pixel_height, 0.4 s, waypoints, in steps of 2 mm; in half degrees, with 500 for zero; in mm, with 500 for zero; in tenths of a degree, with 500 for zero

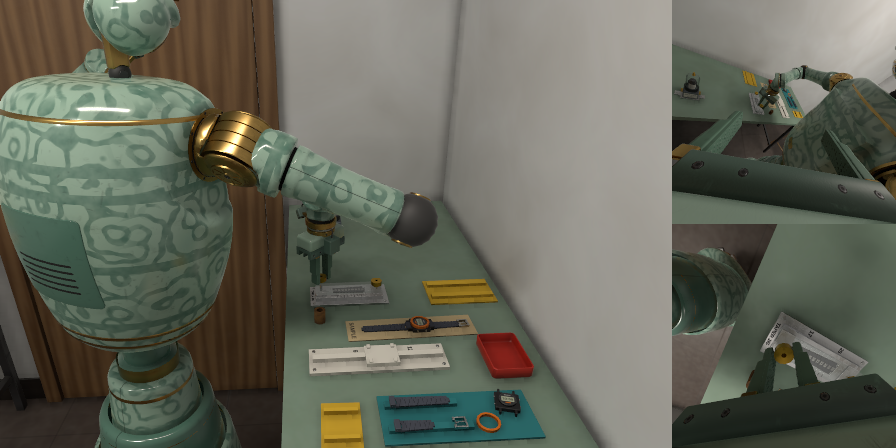R -36 640 1052, -1 100 0, 68 0 73, 25. L -444 279 1283, 80 30 -51, -39 -39 -84, 110. Base. Camera 1499, 0 43 90, 100 0 0

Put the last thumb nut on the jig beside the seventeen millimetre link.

R320278426500500500493 L154100611500500500500
